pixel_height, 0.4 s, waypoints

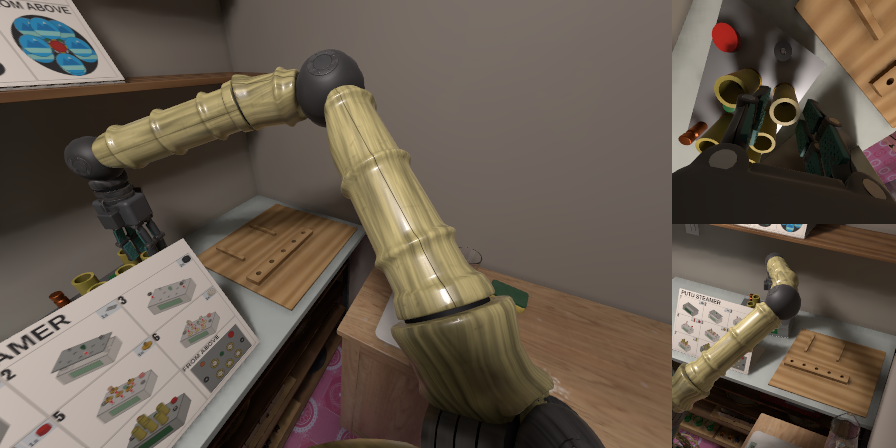R -475 397 471, 0 100 -1, 100 0 -6, 45. Base. Camera 573, 0 56 83, 100 0 0

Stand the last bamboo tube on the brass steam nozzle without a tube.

R154235202500466500517 B500500500
